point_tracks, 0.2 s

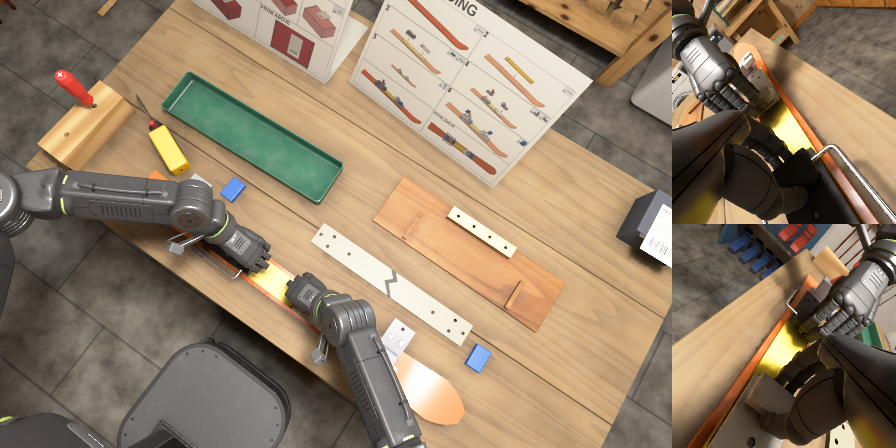R -65 155 912, 0 23 97, -81 -58 14, 25, tips 13 20 104, 18 57 106, 3 58 106, -11 52 102, -23 52 92. L -181 74 929, -4 23 97, -82 -57 10, 25, tips 13 -21 104, 18 -59 105, 3 -59 105, -10 -54 102, -23 -55 92. Base. Camera 972, 2 -23 -97
0: (298.5, 294.7, 0.795)
1: (311.8, 306.0, 0.909)
2: (294.3, 292.8, 0.915)
3: (0.013, 0.020, 0.104)
4: (0.018, 0.057, 0.106)
5: (0.003, 0.058, 0.106)
6: (-0.011, 0.052, 0.102)
7: (-0.023, 0.052, 0.092)
10: (237.1, 248.5, 0.812)
11: (238.7, 252.3, 0.931)
12: (256.0, 264.8, 0.926)
13: (0.013, -0.021, 0.104)
14: (0.018, -0.059, 0.105)
15: (0.003, -0.059, 0.105)
16: (-0.010, -0.054, 0.102)
17: (-0.023, -0.055, 0.092)
base: (0.000, 0.000, 0.000)

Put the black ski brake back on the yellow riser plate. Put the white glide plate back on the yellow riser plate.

0: (298.4, 295.0, 0.800)
1: (308.8, 304.0, 0.915)
2: (297.2, 295.2, 0.919)
3: (0.013, 0.034, 0.101)
4: (0.017, 0.047, 0.103)
5: (0.003, 0.050, 0.103)
6: (-0.011, 0.051, 0.102)
10: (237.4, 249.0, 0.817)
11: (241.9, 254.9, 0.935)
12: (253.2, 263.1, 0.932)
13: (0.015, -0.042, 0.098)
14: (0.018, -0.046, 0.102)
15: (0.004, -0.053, 0.103)
17: (-0.023, -0.056, 0.092)
